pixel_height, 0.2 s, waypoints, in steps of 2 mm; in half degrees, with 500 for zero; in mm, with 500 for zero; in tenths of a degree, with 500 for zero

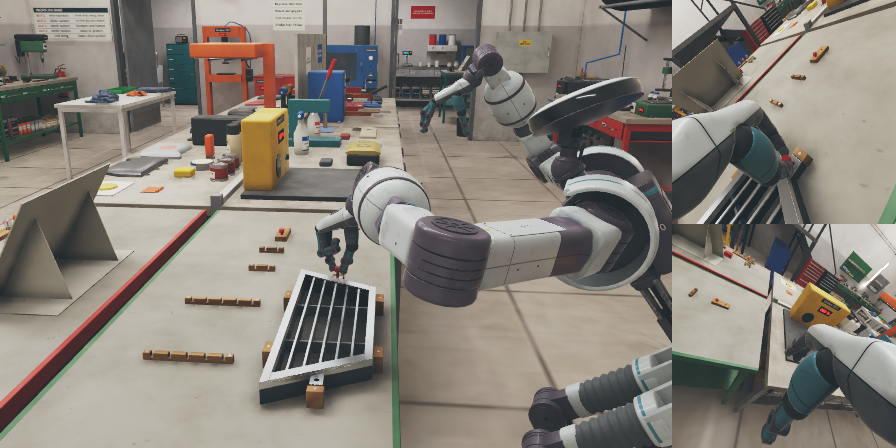R 362 294 1922, 0 100 0, -91 0 42, 119, tips 21 -14 152, 30 130 154, 6 130 155. L 5 539 1329, 1 100 -1, 85 -1 -52, 2, tips 22 -41 153, 24 -72 155, 9 -55 80. Base. Camera 1489, 0 31 95, 100 0 0

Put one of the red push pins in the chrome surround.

R444128598t500500500i500500500 L336266472500500500498t502487497i502513496m500500500 B500500500
